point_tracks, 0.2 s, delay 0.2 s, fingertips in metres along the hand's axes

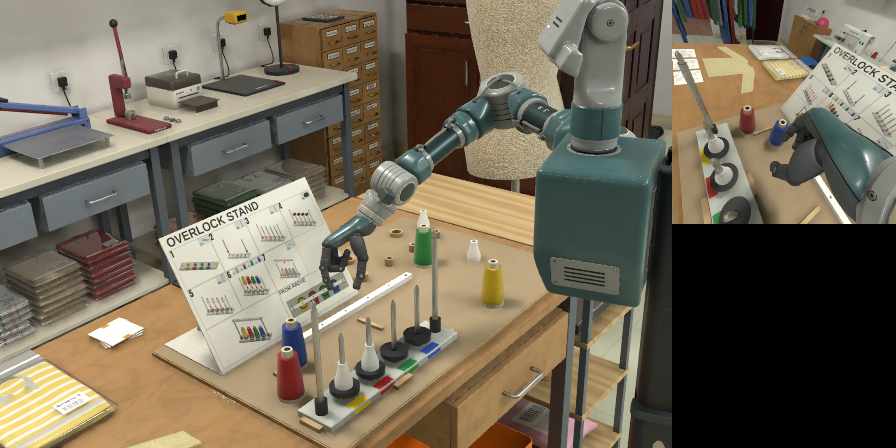R 14 116 1613, 2 100 2, -100 2 3, 22, tips 15 21 124, 15 73 126, 7 44 74, -10 41 66, -22 39 60. Base. Camera 941, -6 -91 -40
0: (340.9, 221.2, 1.611)
1: (352.9, 281.9, 1.613)
2: (331.4, 282.3, 1.614)
3 thumb: (0.015, 0.021, 0.124)
4 index: (0.015, 0.073, 0.126)
5 middle: (0.007, 0.044, 0.074)
6 ring: (-0.010, 0.041, 0.066)
7 little: (-0.022, 0.039, 0.060)
base: (0.000, 0.000, 0.000)

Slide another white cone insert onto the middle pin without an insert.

0: (361.8, 202.4, 1.695)
1: (369.0, 260.8, 1.698)
2: (348.9, 259.4, 1.707)
5 middle: (0.007, 0.043, 0.073)
6 ring: (-0.010, 0.040, 0.065)
7 little: (-0.021, 0.039, 0.060)
